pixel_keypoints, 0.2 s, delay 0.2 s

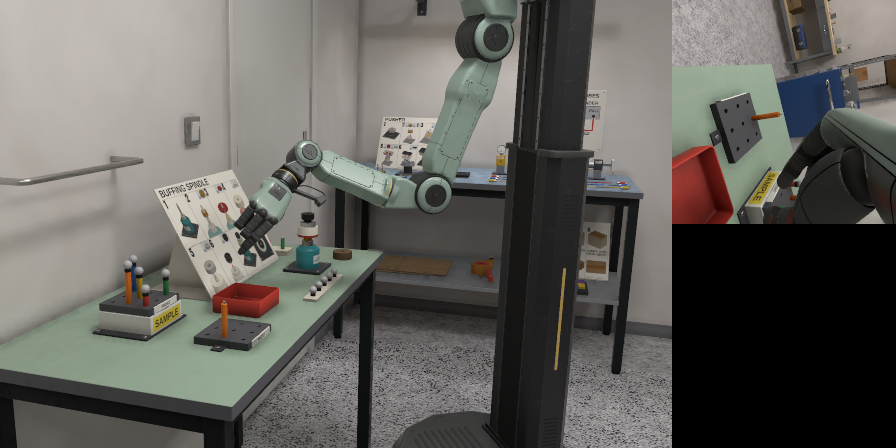R -206 50 1533, -61 78 14, -3 16 -99, 11, tips 19 35 148, 20 78 150, 8 52 90, -13 49 79. Base. Camera 523, 2 -98 -21

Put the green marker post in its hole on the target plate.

R446452554419507562414511560t500500500i499500500m500500500r500500500 B500500500
